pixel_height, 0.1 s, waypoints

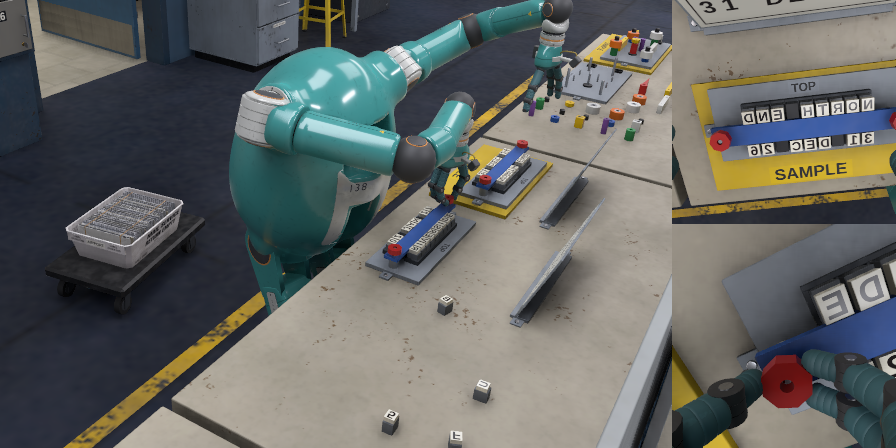R 316 886 1663, 1 100 0, -80 1 -59, 22, tips 0 -19 145, 12 19 146, -12 20 146. L 563 706 1879, 0 100 0, -66 0 -75, 126, tips 0 75 145, 12 -74 147, -12 -74 147. Base. Camera 954, 2 51 86, 100 -4 0

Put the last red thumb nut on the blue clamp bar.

R448196067500514500486t500511496i500491497m500492498 L540098248 B500500500
